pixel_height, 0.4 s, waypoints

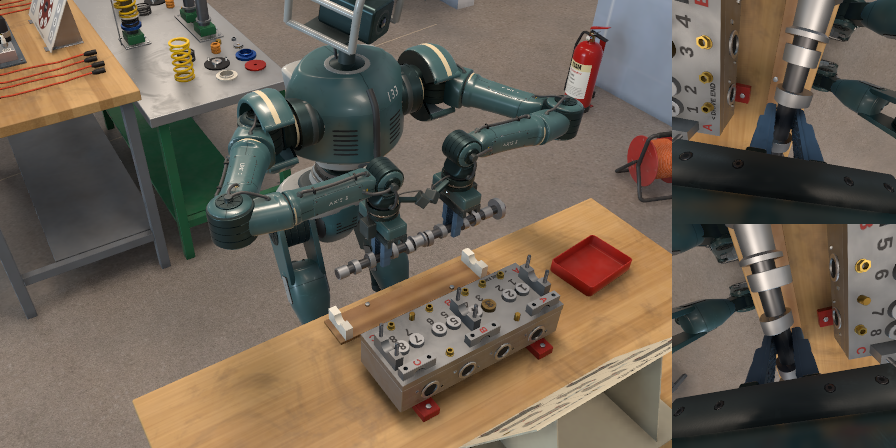R 80 975 1055, 0 100 0, 50 0 -87, 20. L 239 975 1146, 0 100 0, -50 0 87, 20. Base. Camera 1162, -1 64 77, 100 2 0

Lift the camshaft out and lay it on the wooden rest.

R377281102500499501481 L445252103501500499480 B500500500
